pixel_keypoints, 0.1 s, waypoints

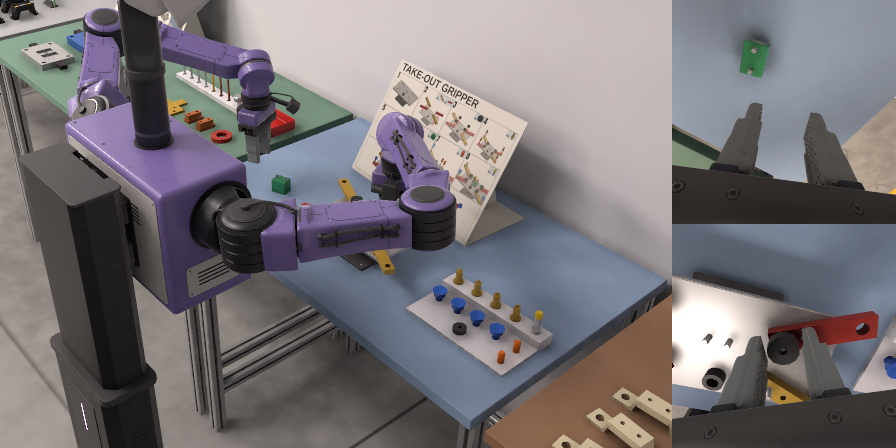R 124 -6 1781, -1 83 56, 91 24 -34, 34. L -180 -167 1971, -1 83 56, -41 51 -75, 40. Base. Camera 1938, 1 -83 -56

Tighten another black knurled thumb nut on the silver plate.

R560422500544495494570493507 L419323500417401500429384500 B500500500
